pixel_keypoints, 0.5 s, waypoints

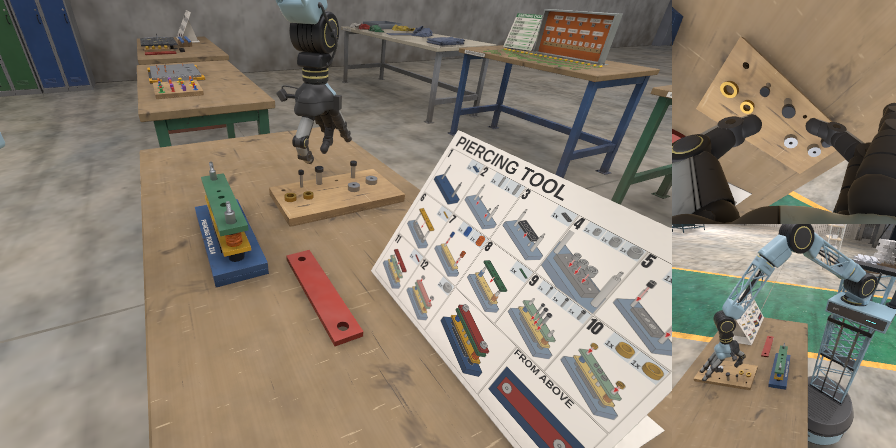R -48 -177 952, -1 85 53, 44 -47 76, 56, tips 0 -41 163, 30 125 157, 0 39 166, -30 123 159. Base. Camera 471, 1 -84 -54

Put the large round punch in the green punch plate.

R481334517476410520488397513t500500501i500500500m500500500r500503498 B500500500
